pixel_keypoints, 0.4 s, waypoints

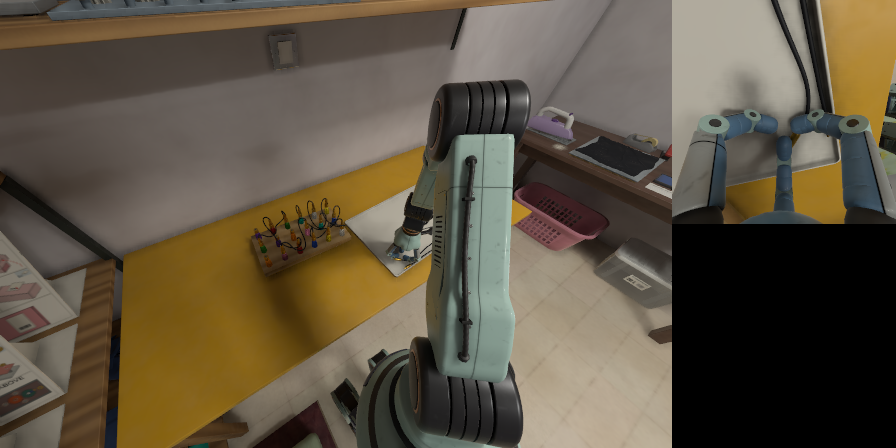R 241 118 832, 0 67 75, -25 72 -64, 17, tips 0 -16 133, 14 8 133, -14 8 132. Base. Head -34 49. Camera 713, 0 -66 -75

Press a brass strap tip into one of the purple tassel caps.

R572510484565535490564550481t500500500i500500500m500500500 B500500500 E500500
